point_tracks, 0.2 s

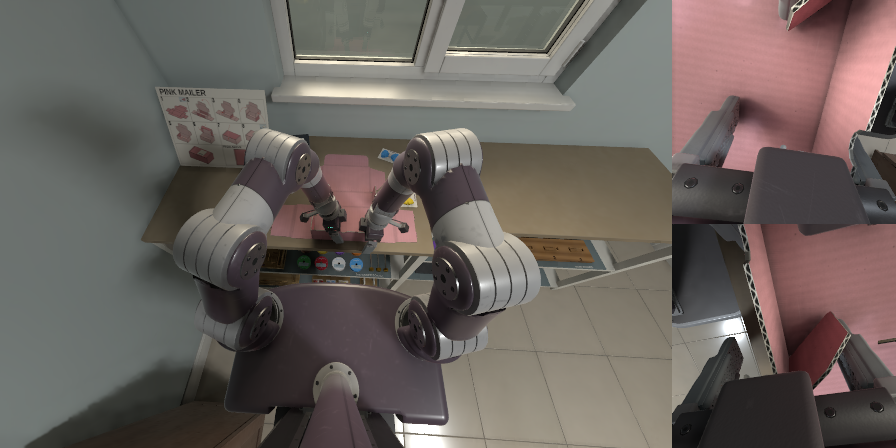R 110 50 801, -12 47 87, 6 -87 48, 90. L 13 19 831, 26 46 85, -5 88 -47, 85. Base. Camera 749, 0 -49 -87
0: (374.8, 221.0, 0.697)
1: (365.7, 251.5, 0.775)
2: (365.6, 223.6, 0.828)
10: (329.3, 211.7, 0.729)
11: (338.0, 241.1, 0.806)
12: (339.1, 215.8, 0.855)
base: (0.000, 0.000, 0.000)

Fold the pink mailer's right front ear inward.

0: (377.5, 211.0, 0.658)
1: (367.8, 244.4, 0.735)
2: (367.2, 215.7, 0.789)
10: (329.3, 214.0, 0.740)
11: (337.7, 243.2, 0.815)
12: (338.9, 218.3, 0.866)
